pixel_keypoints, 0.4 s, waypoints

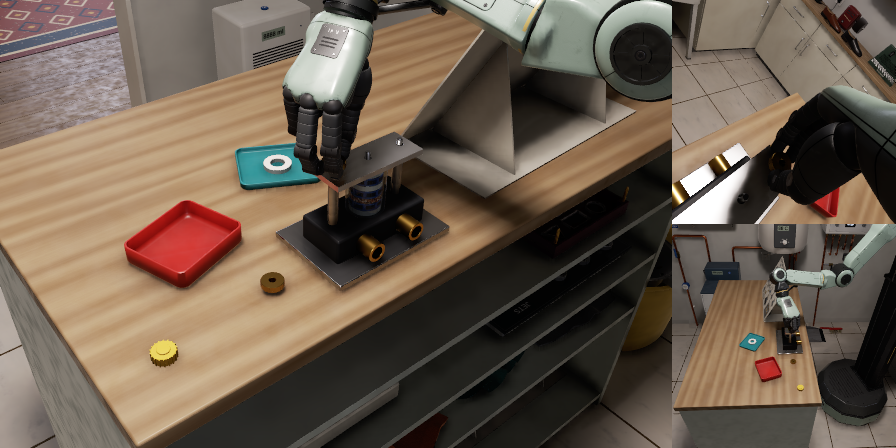R -1 -82 873, -2 78 62, -46 55 -70, 19, tips 18 36 148, 31 74 150, 7 75 150, -14 52 68. Camera 628, 2 -78 -62

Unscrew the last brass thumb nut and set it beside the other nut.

R500251492502380487493394499t501520494i498489497m500489496r500500500
